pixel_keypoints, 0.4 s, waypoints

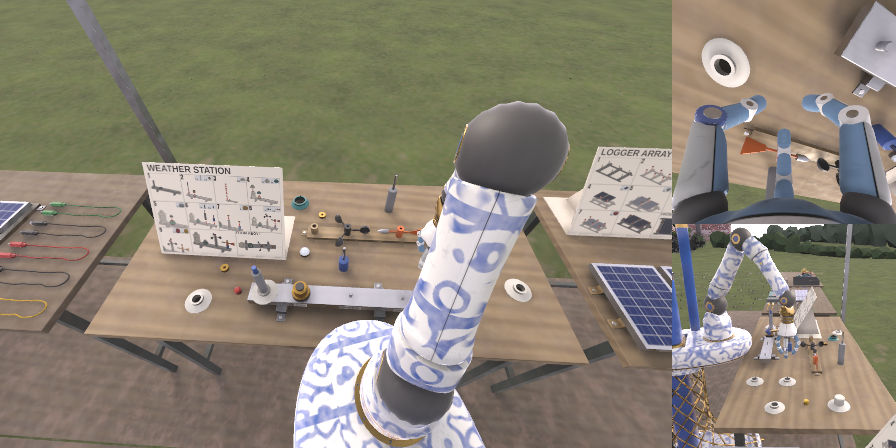R 269 96 774, -1 65 76, -99 -13 10, 48, tips 0 -31 147, 28 16 147, -28 16 147. Base. Head -14 50. Camera 755, 0 -64 -77

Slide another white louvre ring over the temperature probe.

R635527551630567541610556551t500499500i500500500m500500500 B500500500 E501500
